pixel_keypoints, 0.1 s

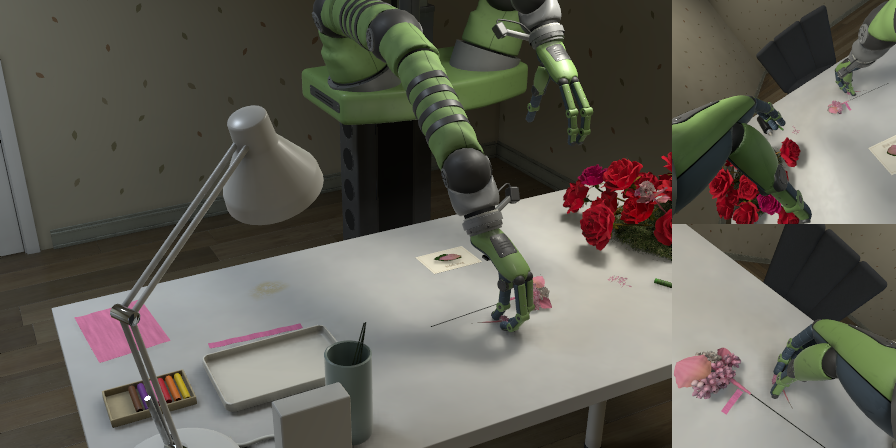R 279 154 1413, 0 87 49, 48 42 -77, 15, tips 15 25 146, 23 55 144, 6 56 144. L 404 -182 1585, 4 90 44, -40 -39 83, 118, tips 15 27 141, 23 -110 144, 6 -110 144. Camera 776, -4 -90 -43

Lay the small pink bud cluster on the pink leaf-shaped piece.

R672541499659627498671640501t500502500i500499500m500500500 L718260500692338500737370500
